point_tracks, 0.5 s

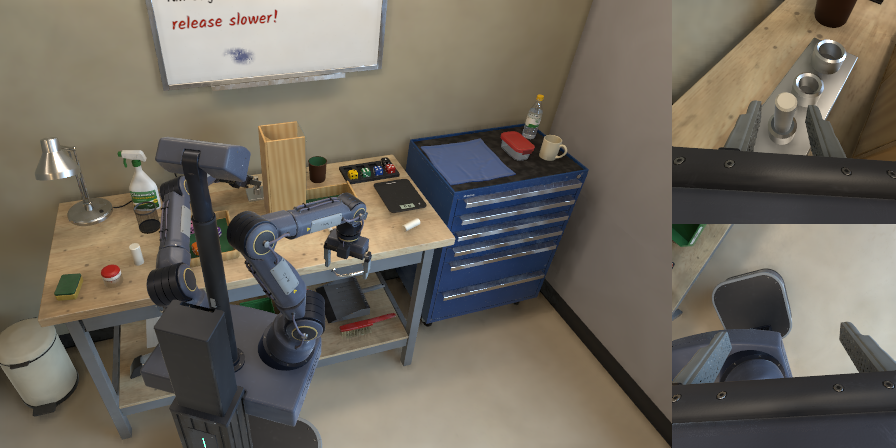R 31 131 1486, -3 77 63, 92 27 -30, 110. L -344 -183 2112, 56 9 82, 71 46 -53, 44. Base. Camera 1435, 3 -77 -63
0: (347.2, 236.5, 1.410)
1: (325.6, 260.6, 1.505)
2: (366.0, 273.7, 1.467)
10: (232.7, 174.7, 2.013)
11: (258.2, 182.8, 2.095)
12: (248.7, 176.4, 2.129)
base: (0.000, 0.000, 0.000)

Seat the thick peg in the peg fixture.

0: (347.3, 236.5, 1.410)
1: (325.7, 260.6, 1.505)
2: (366.1, 273.7, 1.467)
10: (230.1, 172.0, 1.995)
11: (255.8, 180.3, 2.077)
12: (246.2, 174.0, 2.111)
